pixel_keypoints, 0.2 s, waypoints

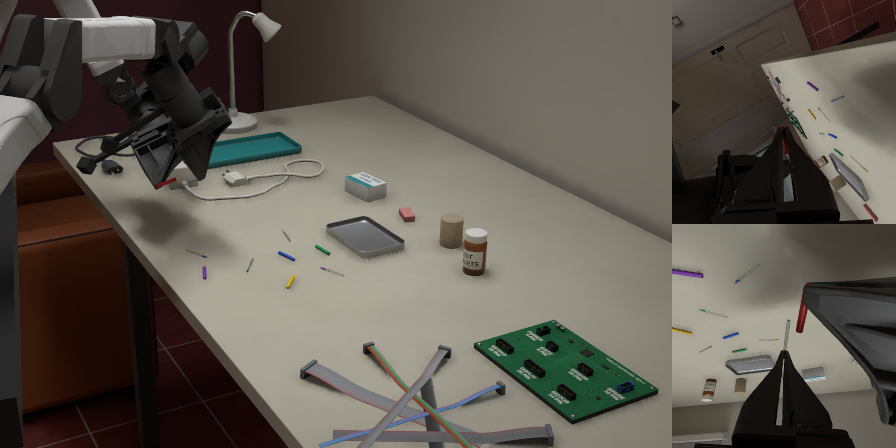R -223 -82 1566, 45 70 55, -27 -48 83, 2. L -294 -68 1574, 47 60 -65, 17 65 74, 5. Camera 680, 1 -92 -40

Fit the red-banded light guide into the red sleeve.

R324318497366404501365396498 L296376500322443499318430501
